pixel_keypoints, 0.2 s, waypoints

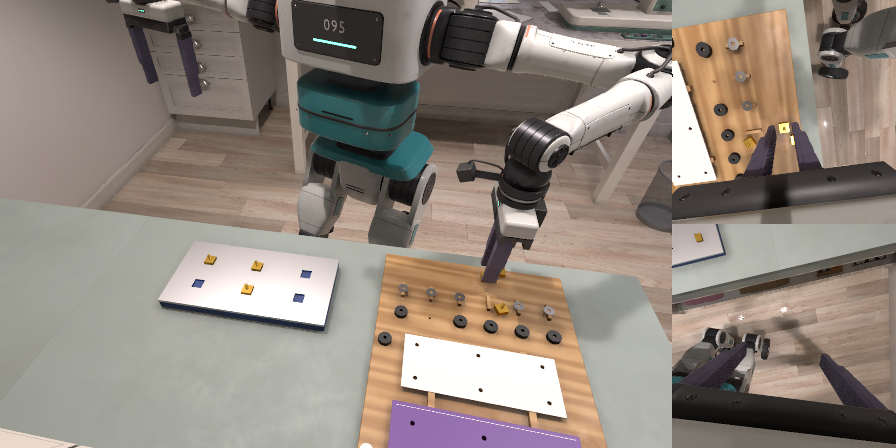R -364 -314 879, 0 74 67, -86 -34 38, 128. L 281 81 721, 0 74 67, 21 -66 72, 28. Base. Camera 587, 0 -74 -67

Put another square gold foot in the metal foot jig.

L669501514649557512651586513 B500500500
